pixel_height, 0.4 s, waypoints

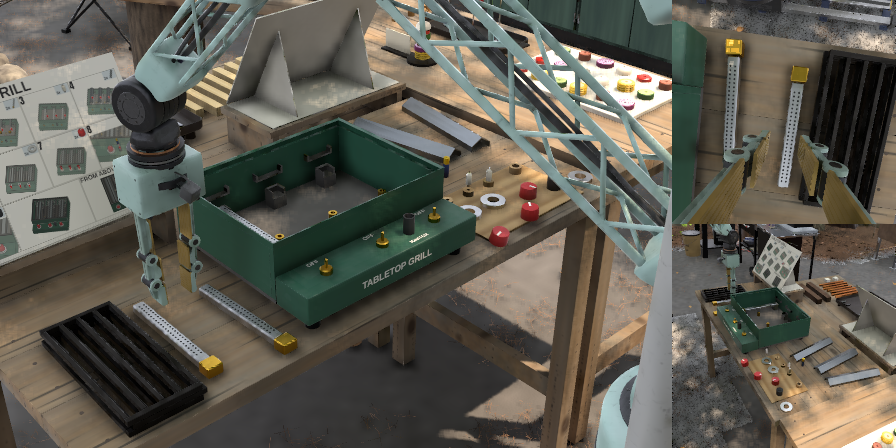R -289 929 1370, 1 100 0, -76 1 -65, 44. Base. Camera 1043, -1 51 86, 100 2 0

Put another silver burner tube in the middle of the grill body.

R170311064499500501500 B500500500
